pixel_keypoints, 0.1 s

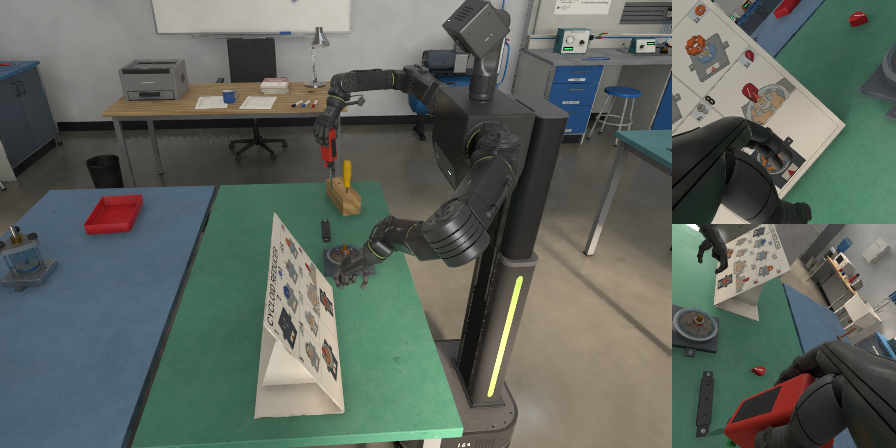R -23 -276 1542, -2 86 51, -56 41 -72, 36, tips 12 9 105, 18 58 106, 4 59 105, -10 58 101, -23 54 92. L 44 162 1220, 0 86 52, 99 5 -9, 42, tips 12 -12 104, 20 -67 105, 5 -67 105, -8 -34 55, -18 -33 50. Base. Camera 854, 0 -86 -51

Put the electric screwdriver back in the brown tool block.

R493317540497366534489370545t500535490i499482494m500490497r500493498l500500500 L516533500529590500503587500t500500500i500500500m500500500r500500499l500500500
